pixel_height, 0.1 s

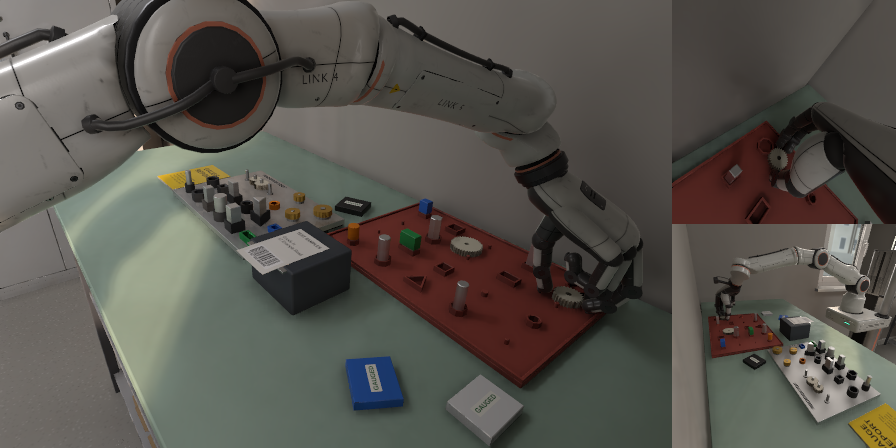R 366 364 506, 4 100 7, 84 0 -54, 42, tips 21 35 177, 33 98 178, 9 98 178, -14 57 94, -30 55 84. Base. Camera 394, 2 46 89, 100 -3 0

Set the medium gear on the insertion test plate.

R567289029500500500497t500503500i500497500m500497500r500500500l500500500 B500500500
